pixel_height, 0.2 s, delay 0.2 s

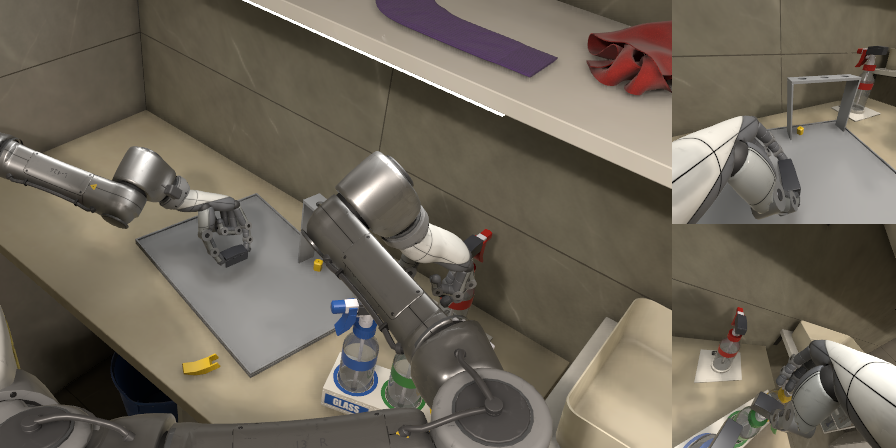R 206 703 723, 0 100 0, 98 0 18, 34, tips 15 26 134, 26 76 136, 6 76 136, -11 43 71. L -105 906 1015, 40 83 -39, -72 3 -69, 28, tips 13 -19 134, 17 -78 136, 7 -49 68, -11 -47 60. Base. Camera 976, 6 63 78, 99 -10 0

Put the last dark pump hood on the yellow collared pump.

R427294272500500500501t500500500i500500500r500500500 L230256058500513500485t501485497i502516497m500501500r500500500 B500500500
